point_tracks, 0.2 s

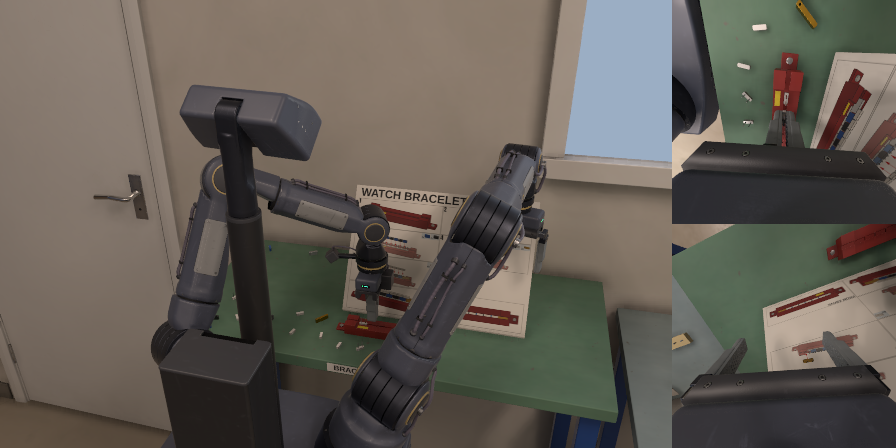R 372 75 1345, 3 89 46, -85 -22 48, 110. L 82 201 1402, 4 89 45, 29 -44 85, 5. Base. Camera 887, -3 -88 -47
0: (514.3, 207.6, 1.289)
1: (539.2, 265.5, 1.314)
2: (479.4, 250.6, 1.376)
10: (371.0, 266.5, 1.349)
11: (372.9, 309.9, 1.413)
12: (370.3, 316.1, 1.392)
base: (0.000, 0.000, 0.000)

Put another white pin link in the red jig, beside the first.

0: (514.2, 207.6, 1.289)
1: (539.2, 265.5, 1.314)
2: (479.4, 250.6, 1.376)
10: (369.6, 269.5, 1.357)
11: (372.4, 314.1, 1.416)
12: (370.2, 318.9, 1.398)
